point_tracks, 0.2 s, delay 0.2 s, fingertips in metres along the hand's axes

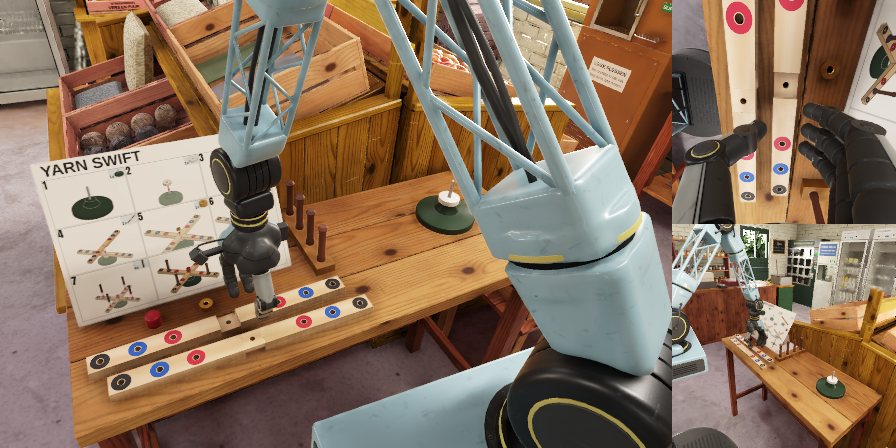R -151 134 864, -6 78 62, -47 -57 68, 46, tips 0 -35 176, 30 33 178, 0 33 178, -30 33 178. Base. Camera 705, 6 -78 -62
0: (250.7, 246.3, 0.790)
1: (260.4, 306.8, 0.842)
2: (248.2, 283.1, 0.886)
3 thumb: (0.000, -0.035, 0.176)
4 index: (0.030, 0.033, 0.178)
5 middle: (0.000, 0.033, 0.178)
6 ring: (-0.030, 0.033, 0.178)
base: (0.000, 0.000, 0.000)

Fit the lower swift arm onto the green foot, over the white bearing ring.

0: (251.2, 254.0, 0.807)
1: (260.7, 312.7, 0.859)
2: (248.8, 289.3, 0.903)
5 middle: (0.000, 0.034, 0.178)
